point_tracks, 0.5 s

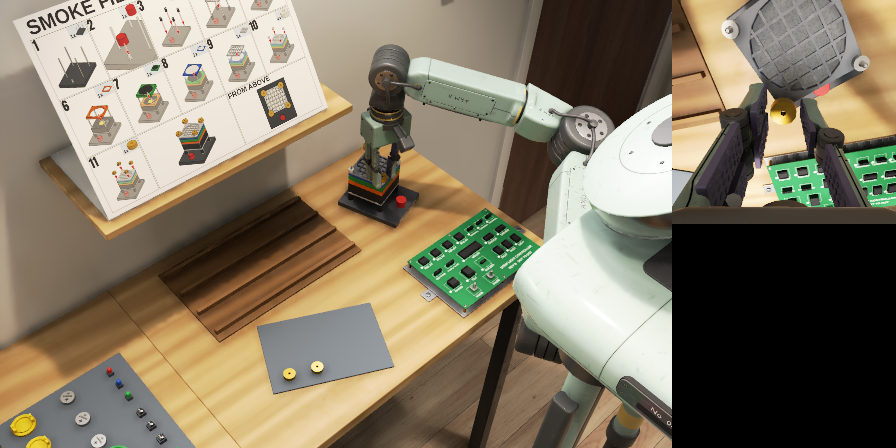R 94 -104 1560, -1 70 72, 88 -33 33, 27. Base. Camera 1164, 1 -70 -71
0: (384.7, 124.2, 1.474)
1: (371.4, 175.0, 1.552)
2: (391.7, 167.7, 1.568)
base: (0.000, 0.000, 0.000)

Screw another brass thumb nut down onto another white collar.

0: (384.8, 124.2, 1.475)
1: (376.0, 175.0, 1.553)
2: (387.1, 167.6, 1.568)
